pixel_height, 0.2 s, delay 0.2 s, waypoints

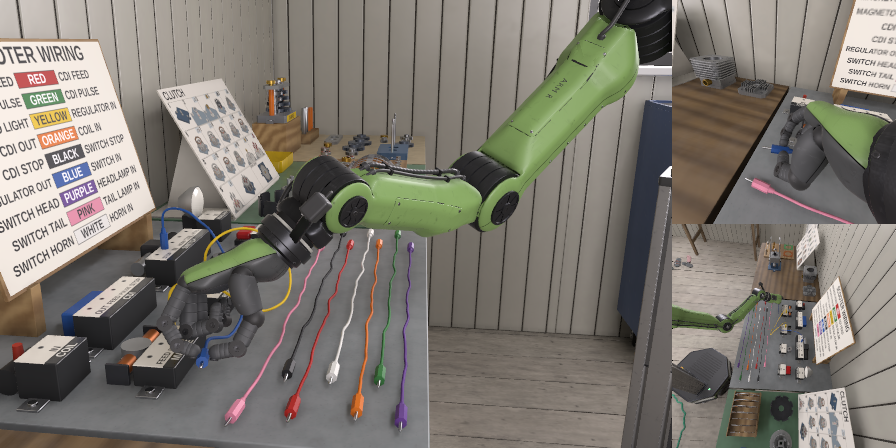R -136 312 573, -14 87 -48, -99 -8 14, 1, tips 18 34 107, 23 56 109, 6 44 63, -10 43 56. Base. Camera 358, 0 28 96, 100 0 0

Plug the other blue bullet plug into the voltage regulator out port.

R207305092523488510499t501510494i498491494m500500500r500500500 B499500500
